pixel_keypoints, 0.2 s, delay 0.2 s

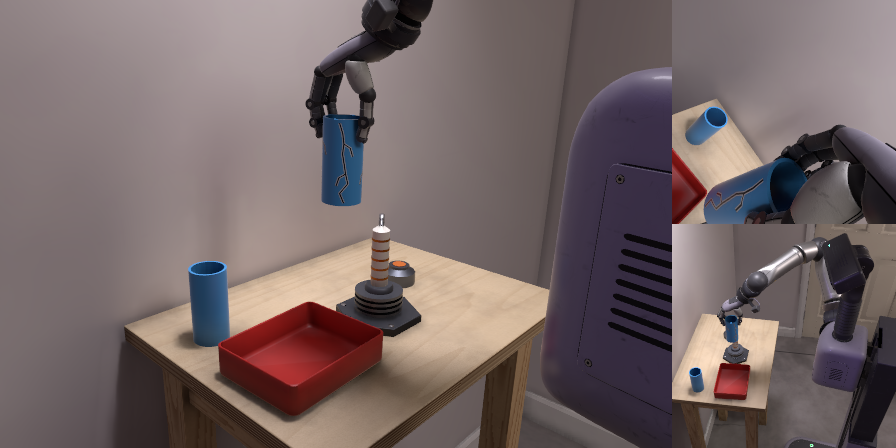R 6 -108 655, -1 95 32, -80 -20 57, 42, tips 13 11 104, 18 66 105, 3 66 105, -11 60 102. Base. Camera 380, 1 -95 -31

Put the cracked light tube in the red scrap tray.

R467325461484494469451483458t501515498i499492499m500494499r500499500 B500500500
